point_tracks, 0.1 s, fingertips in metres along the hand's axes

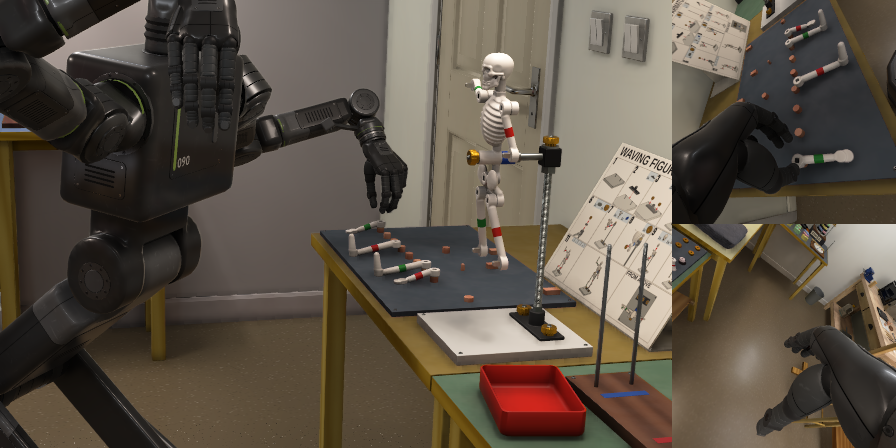R -130 -126 1216, -3 97 25, 9 26 -96, 96, tips 15 -12 123, 21 106 124, 4 106 125, -13 107 122, -28 104 102. L 96 -42 2370, -3 97 26, -54 -23 81, 28, tips 15 -25 124, 23 -68 125, 6 -69 125, -10 -40 66, -21 -39 60. Base. Camera 617, 3 -97 -25
0: (218.3, 0.5, 1.185)
1: (218.9, 102.1, 1.271)
2: (217.8, 118.4, 1.160)
3 thumb: (0.015, -0.012, 0.123)
4 index: (0.021, 0.106, 0.124)
5 middle: (0.004, 0.106, 0.125)
6 ring: (-0.013, 0.107, 0.122)
7 little: (-0.028, 0.104, 0.102)
10: (381.0, 149.5, 2.339)
11: (372.5, 201.2, 2.389)
12: (385.3, 206.0, 2.350)
13 thumb: (0.015, -0.025, 0.124)
14 index: (0.023, -0.068, 0.125)
15 middle: (0.006, -0.069, 0.125)
16 ring: (-0.010, -0.040, 0.066)
17 little: (-0.021, -0.039, 0.060)
base: (0.000, 0.000, 0.000)

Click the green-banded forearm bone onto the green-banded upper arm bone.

0: (218.4, 0.3, 1.185)
1: (218.8, 102.0, 1.271)
2: (217.8, 118.2, 1.160)
10: (380.2, 154.5, 2.347)
11: (371.7, 206.1, 2.396)
12: (384.6, 210.8, 2.358)
13 thumb: (0.015, -0.026, 0.124)
15 middle: (0.006, -0.068, 0.125)
